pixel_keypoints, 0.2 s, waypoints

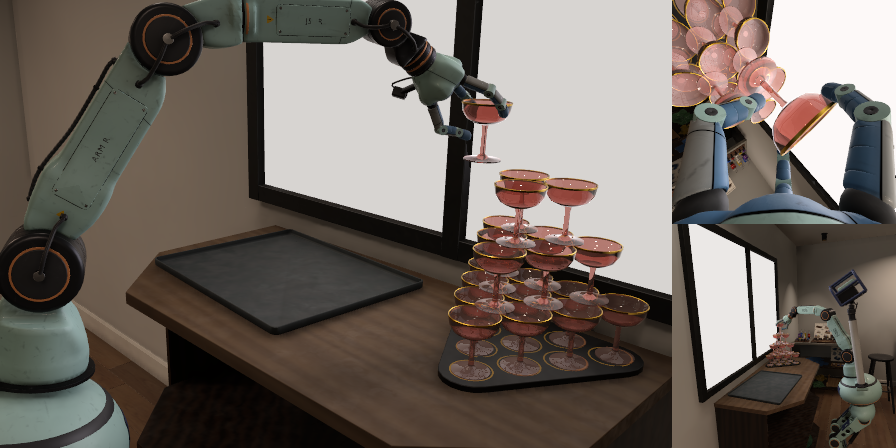R 251 -189 1211, 69 55 47, 61 -79 2, 78, tips 0 -32 147, 48 27 148, -48 26 148. Base. Camera 581, 2 -96 -28

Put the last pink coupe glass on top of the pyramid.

R618277474647372472676316470t500500500i493499500m506499500 B500500500
